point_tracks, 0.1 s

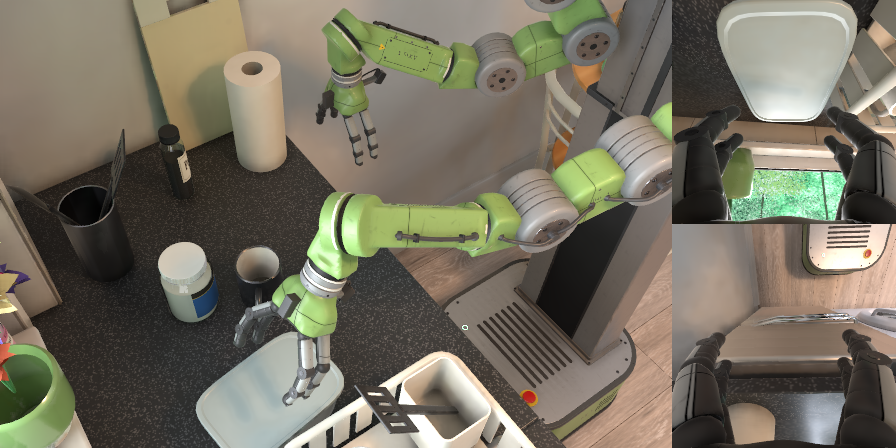R 21 -187 1486, 0 63 77, 55 64 -53, 126, tips 18 -74 147, 18 74 147, -18 74 147, -18 -74 147. L -89 202 1012, -44 80 40, 64 60 -49, 97, tips 20 56 148, 18 -57 148, -18 -58 147, -18 58 147. Camera 1056, 0 -63 -77
0: (345.5, 89.9, 1.393)
1: (326.2, 114.9, 1.525)
2: (365.1, 154.9, 1.447)
3: (0.018, -0.074, 0.147)
4: (0.018, 0.074, 0.147)
5: (-0.018, 0.074, 0.147)
6: (-0.018, -0.074, 0.147)
10: (308.5, 300.2, 0.963)
11: (297.8, 392.8, 0.983)
12: (249.1, 336.1, 1.040)
13: (0.020, 0.056, 0.148)
14: (0.018, -0.057, 0.148)
15: (-0.018, -0.058, 0.147)
16: (-0.018, 0.058, 0.147)

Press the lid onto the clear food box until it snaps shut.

0: (346.3, 89.6, 1.394)
1: (327.0, 114.6, 1.526)
2: (365.9, 154.6, 1.448)
10: (327.5, 277.7, 0.965)
11: (317.2, 371.2, 0.984)
12: (266.6, 315.0, 1.043)
13: (0.019, 0.058, 0.147)
14: (0.018, -0.058, 0.147)
